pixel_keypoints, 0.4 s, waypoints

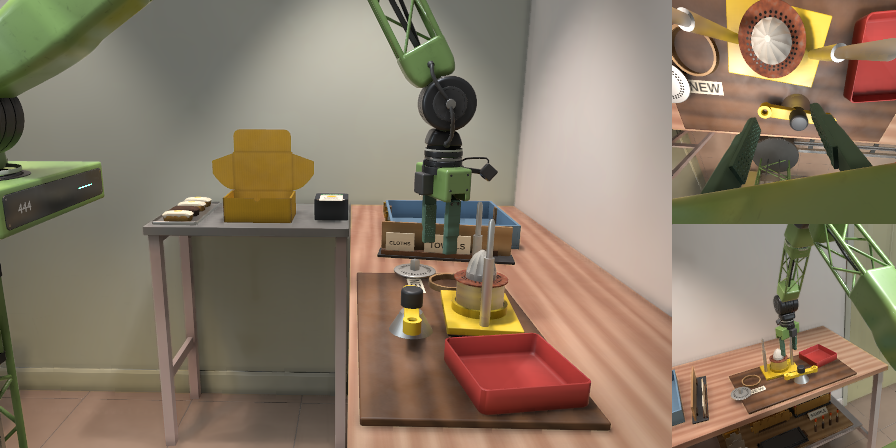R 180 36 937, 0 97 24, 31 23 -92, 66. Base. Camera 1237, 0 -97 -24

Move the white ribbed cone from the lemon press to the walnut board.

R645422522623514514661529530 B500500500
